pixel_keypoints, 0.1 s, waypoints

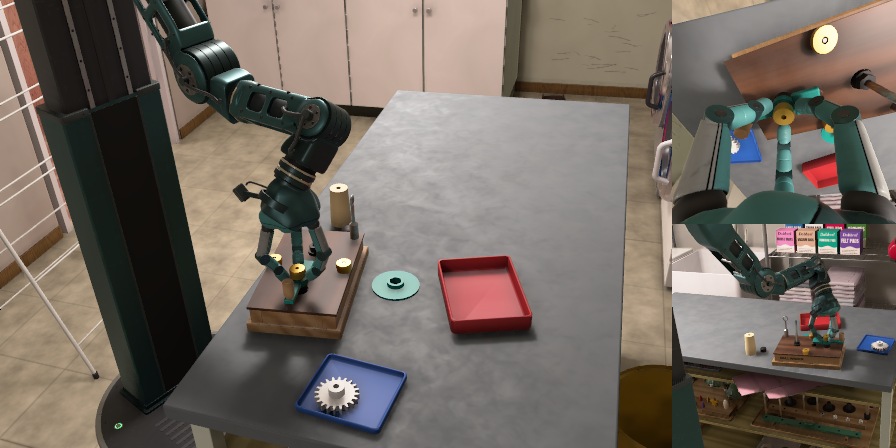R -62 71 1146, 7 85 52, 86 -32 40, 32, tips 0 -24 152, 21 12 152, -21 12 152. Base. Camera 747, -7 -85 -52

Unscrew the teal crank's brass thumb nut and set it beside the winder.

R453468500446564511475563489i500500500m500500500 B500500500
